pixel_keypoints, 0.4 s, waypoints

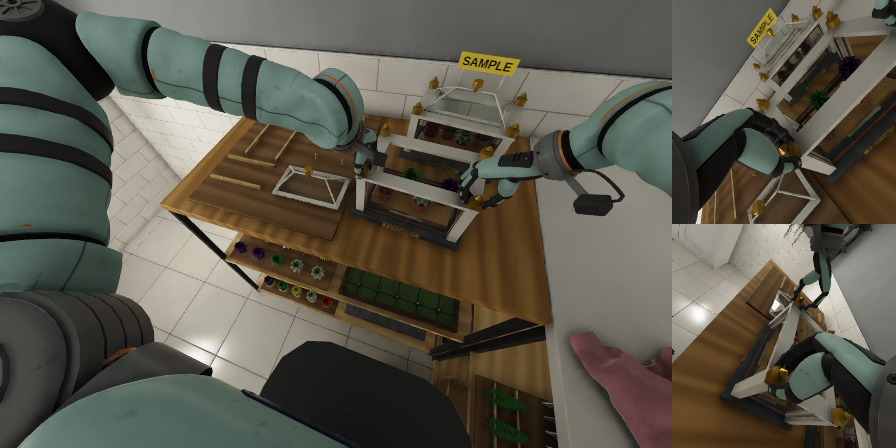R 253 -41 421, 7 55 83, -79 -47 38, 17, tips 10 23 104, 18 54 105, 3 52 104. L 56 -113 483, 5 56 83, -47 75 -47, 18, tips 13 -25 104, 19 -56 105, 5 -55 105. Base. Head 20 47. Camera 492, -6 -55 -83

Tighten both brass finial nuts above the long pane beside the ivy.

R675383499639471501635458497t503510498i499494498m500498499 L528336501520419519530416485t501490497i499505499m500503499 B500500500 E499500
